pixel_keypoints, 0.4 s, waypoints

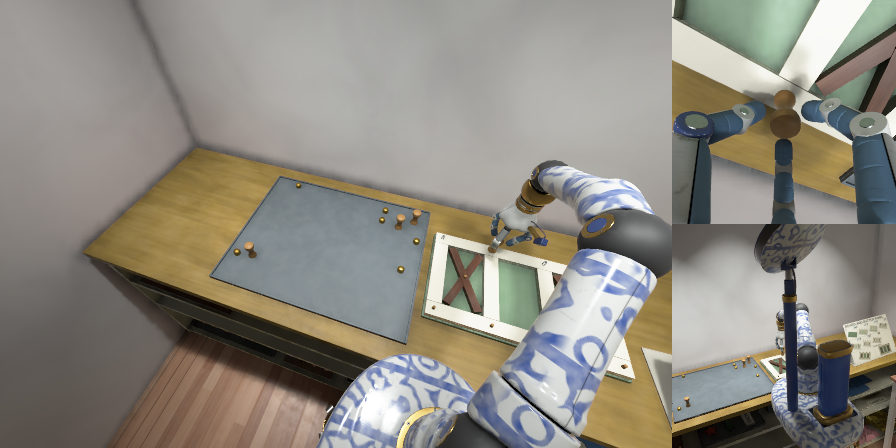R 491 47 846, -1 62 78, -94 -27 20, 38, tips 0 -27 146, 23 13 146, -24 13 146. Base. Camera 772, 0 -63 -78

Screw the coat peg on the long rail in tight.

R683483500667522508657523491t500510499i490495498m510495498 B500500500
